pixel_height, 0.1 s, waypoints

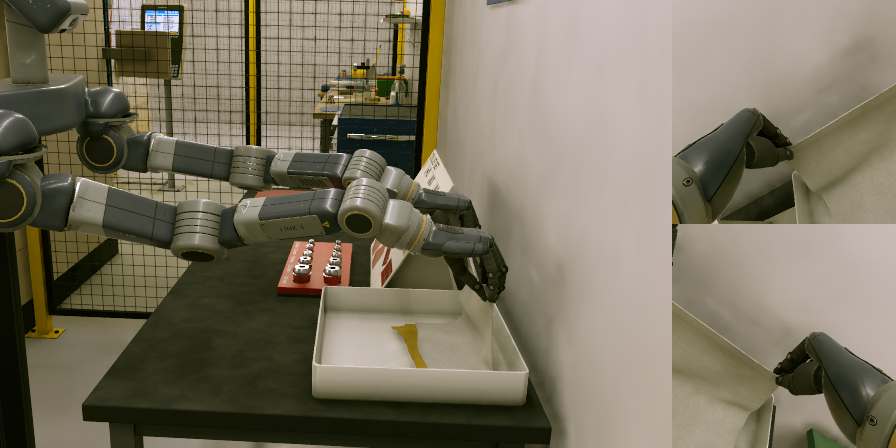R 244 385 1014, 47 88 0, 88 -47 0, 0, tips 13 40 125, 22 49 125, 4 52 126, -13 47 122, -27 49 109. L 253 386 1229, 46 89 -3, -88 46 6, 0, tips 15 -41 126, 20 -53 126, 3 -47 126, -13 -47 122, -28 -49 109. Base. Camera 554, 1 27 96, 100 -2 0

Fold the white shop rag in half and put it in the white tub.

R492300151501499500500t504517494i498491496m501494497r500500500l500500500 L472256151499503499500t502480494i499514495m501505497r500500500l500500500 B500500500
